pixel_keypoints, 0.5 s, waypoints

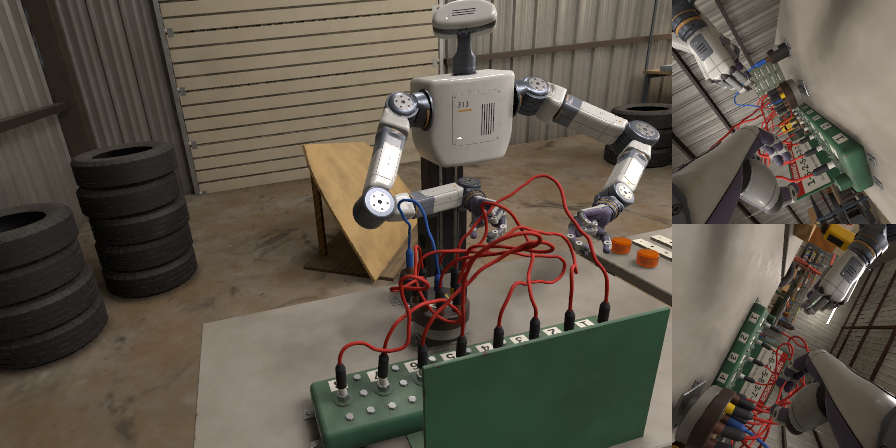R 380 31 1165, -53 54 -65, 81 10 -58, 24, tips 15 27 124, 23 66 126, 6 66 125, -10 40 66, -21 39 59. L 618 60 1070, -13 58 -80, 99 -1 -16, 32, tips 15 -23 124, 23 -70 125, 6 -71 126, -10 -40 66, -22 -39 60. Base. Camera 674, -9 -92 -37

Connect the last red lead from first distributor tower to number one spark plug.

done
